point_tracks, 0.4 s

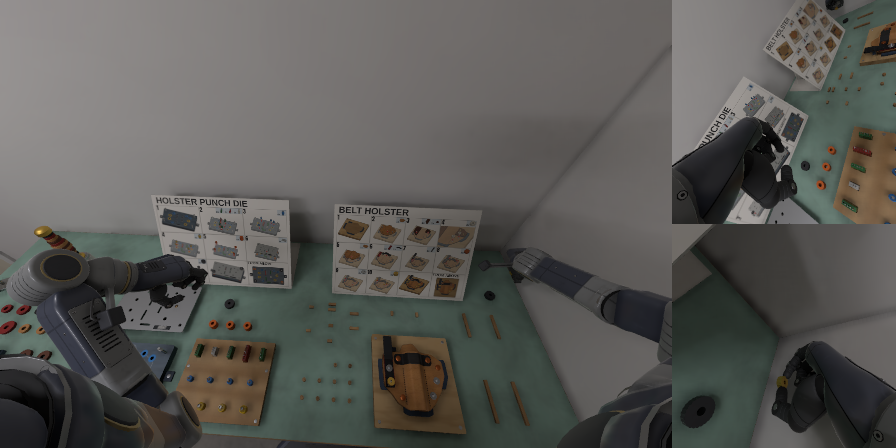R 575 160 804, 41 69 60, 26 -72 64, 6, tips 18 32 107, 18 61 108, 6 44 66, -9 41 59, -21 41 54. L -338 161 576, 0 67 75, -67 55 -50, 10, tips 17 -29 107, 18 -65 108, 6 -44 74, -10 -40 66, -22 -39 59. Base. Head 3 48. Camera 769, 0 -67 -74
0: (515.0, 249.5, 0.732)
1: (514.8, 276.2, 0.796)
2: (513.3, 269.4, 0.813)
3: (0.018, 0.032, 0.107)
4: (0.018, 0.061, 0.108)
5: (0.006, 0.044, 0.066)
6: (-0.009, 0.041, 0.059)
7: (-0.021, 0.041, 0.054)
10: (161.2, 264.9, 0.486)
11: (181.6, 297.7, 0.568)
12: (194.3, 288.6, 0.583)
13: (0.017, -0.029, 0.107)
14: (0.018, -0.065, 0.108)
15: (0.006, -0.044, 0.074)
16: (-0.010, -0.040, 0.066)
17: (-0.022, -0.039, 0.059)
base: (0.000, 0.000, 0.000)
head: (0.052, 0.838)

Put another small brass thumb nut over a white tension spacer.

0: (516.0, 248.5, 0.729)
1: (515.6, 275.0, 0.794)
2: (514.2, 269.1, 0.808)
3: (0.018, 0.033, 0.105)
4: (0.019, 0.056, 0.106)
6: (-0.010, 0.041, 0.059)
7: (-0.021, 0.040, 0.054)
10: (161.0, 264.8, 0.486)
11: (181.5, 297.6, 0.568)
12: (194.3, 288.4, 0.583)
16: (-0.010, -0.040, 0.065)
17: (-0.021, -0.039, 0.059)
head: (0.054, 0.838)
